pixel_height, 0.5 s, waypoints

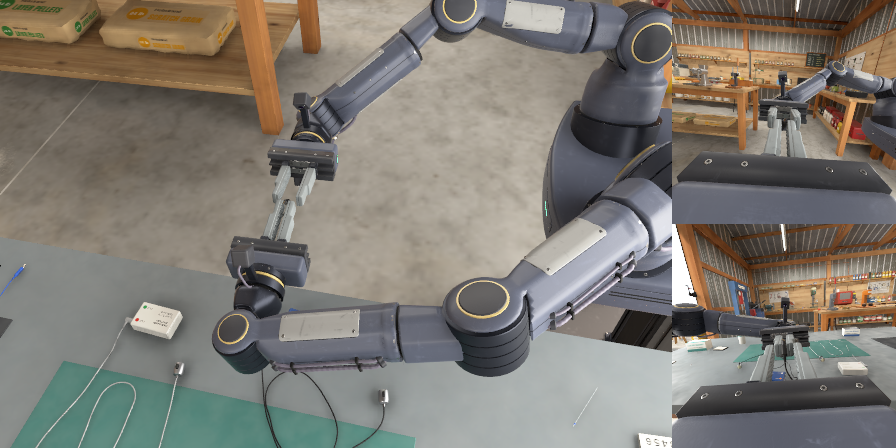R -113 630 620, -19 -10 -98, -98 0 19, 27. L -118 633 592, 19 -9 98, 98 1 -19, 7. Camera 783, -5 75 66, 100 6 0

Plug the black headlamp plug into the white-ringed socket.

R288195153500500500473 L284209151500500500493
